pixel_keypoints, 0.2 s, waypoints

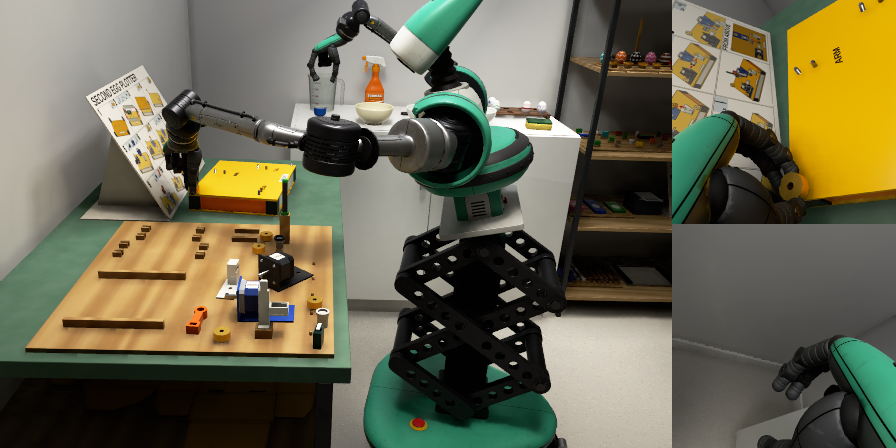R -36 -449 1945, -3 92 38, -92 -17 35, 40, tips 15 19 125, 23 74 126, 6 74 125, -10 40 66, -22 39 60. L -320 -84 1412, -3 93 37, 26 37 -89, 14, tips 16 -31 124, 23 -63 125, 6 -58 123, -10 -43 56, -22 -42 51. Base. Camera 1378, 3 -92 -38

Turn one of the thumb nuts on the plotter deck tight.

R488220501498281500478279502t500500500i500500500m500500500r499500500l500500500 L355360503356442508359438499t500471488i499514495m500505497r500501501l501501500 B500500500
